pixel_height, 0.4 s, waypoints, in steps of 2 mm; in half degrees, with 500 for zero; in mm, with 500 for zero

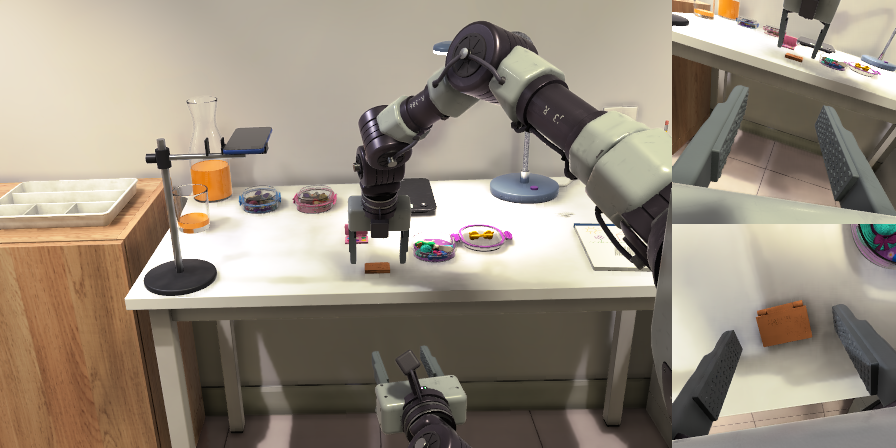R 55 575 1205, -2 94 35, 100 3 -2, 83. L 68 570 856, -15 0 99, 99 0 15, 61. Camera 1355, -2 39 92, 100 4 0

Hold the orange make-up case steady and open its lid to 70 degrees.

R377257389500500500500 L399357391
